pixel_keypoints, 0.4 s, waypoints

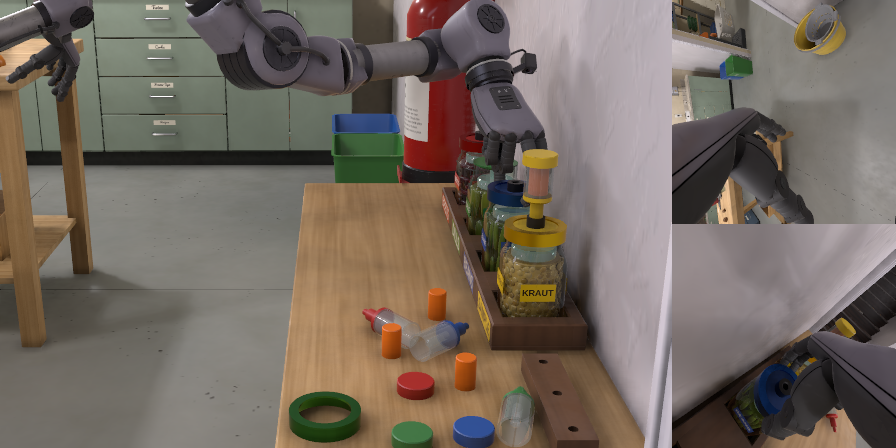R 244 -51 1268, 0 94 33, 34 31 -89, 70, tips 14 4 124, 24 89 126, 5 90 125, -12 42 57, -28 39 51. L -558 -259 1752, -68 69 27, -46 -10 -88, 96, tips 15 12 123, 26 -105 124, 5 -106 125, -16 -106 122, -40 -102 103. Base. Camera 507, 0 -95 -33

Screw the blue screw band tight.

R683313500642437482714450519t500495500i500504500m500504500r500499505l501498505 L241221500 B500500500
